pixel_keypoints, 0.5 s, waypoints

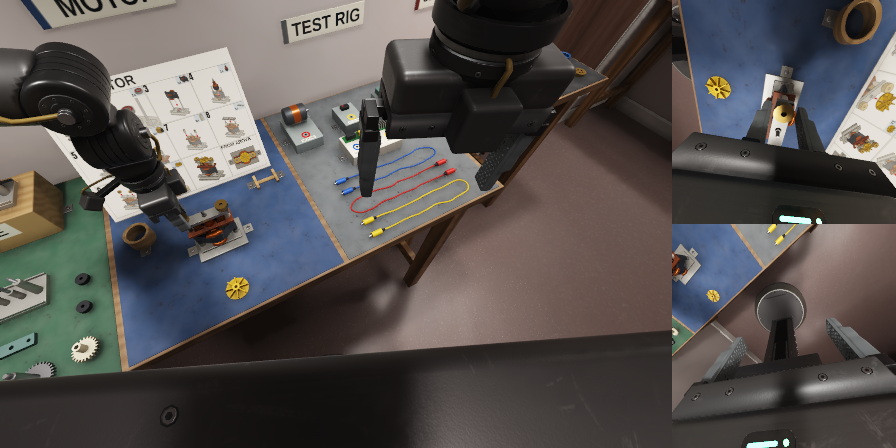R 90 -44 282, 0 53 85, 100 -6 4, 110. L -319 -12 586, 0 52 85, -46 -76 46, 33. Base. Camera 621, 0 -53 -85

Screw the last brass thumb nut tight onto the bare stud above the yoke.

R640245501 L313433501334486486357494516 B500500500
